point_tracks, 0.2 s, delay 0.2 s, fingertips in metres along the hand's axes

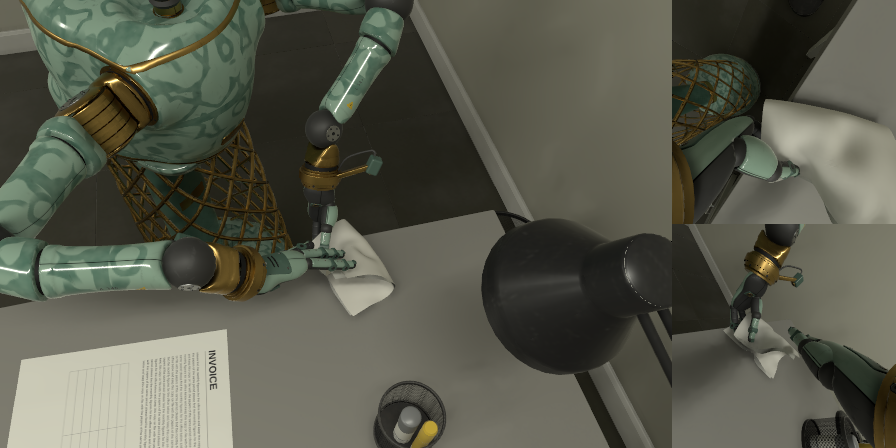R -57 97 731, 13 61 79, 87 -45 21, 24, tips 47 88 62, 22 121 81, 3 127 88. L -20 51 846, -1 98 -21, 14 -21 -97, 0, tips 11 -28 106, 18 -40 105, 3 -39 106. Camera 1505, 0 -55 -84
0: (275.4, 242.9, 0.637)
1: (280.1, 300.7, 0.727)
2: (307.9, 285.5, 0.736)
3 thumb: (0.047, 0.088, 0.062)
4 index: (0.022, 0.121, 0.081)
5 middle: (0.003, 0.127, 0.088)
10: (323.5, 182.9, 0.871)
11: (323.3, 254.1, 0.836)
12: (321.9, 256.0, 0.855)
13 thumb: (0.011, -0.028, 0.106)
14 index: (0.018, -0.040, 0.105)
15 middle: (0.003, -0.039, 0.106)

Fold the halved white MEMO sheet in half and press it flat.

0: (276.5, 244.9, 0.646)
1: (281.2, 301.6, 0.736)
2: (308.4, 286.7, 0.745)
3 thumb: (0.046, 0.087, 0.062)
4 index: (0.023, 0.121, 0.081)
5 middle: (0.003, 0.129, 0.086)
10: (324.9, 183.5, 0.872)
11: (322.6, 254.7, 0.836)
12: (321.3, 256.6, 0.856)
13 thumb: (0.014, -0.046, 0.100)
14 index: (0.017, -0.032, 0.102)
15 middle: (0.004, -0.035, 0.103)
